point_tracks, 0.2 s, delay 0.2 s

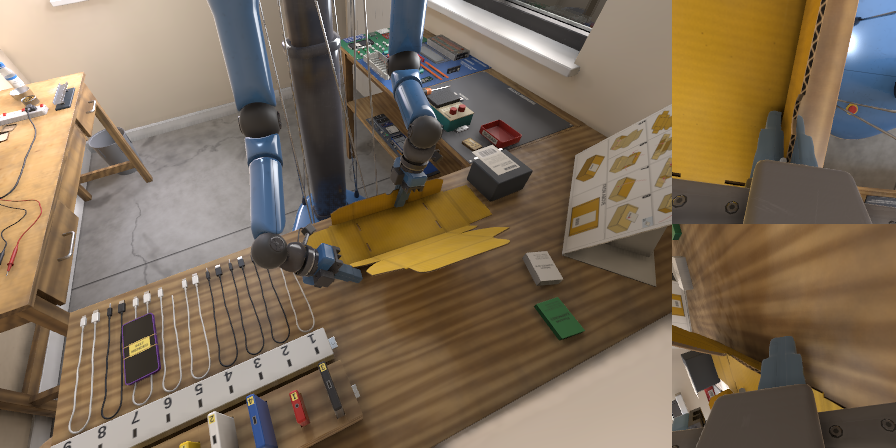R 47 124 738, 82 31 47, -54 66 51, 0. L 181 -67 889, -13 67 73, -33 -72 61, 7. Base. Camera 688, -6 -62 -78
0: (311.8, 262.2, 0.681)
1: (357.0, 272.2, 0.732)
2: (352.3, 277.0, 0.743)
10: (410.3, 166.4, 0.802)
11: (395.3, 196.7, 0.897)
12: (399.6, 203.0, 0.881)
base: (0.000, 0.000, 0.000)

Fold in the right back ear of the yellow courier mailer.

0: (311.0, 245.4, 0.687)
1: (355.8, 255.3, 0.741)
2: (351.1, 260.3, 0.751)
10: (409.9, 167.7, 0.805)
11: (395.6, 198.5, 0.898)
12: (398.8, 203.2, 0.886)
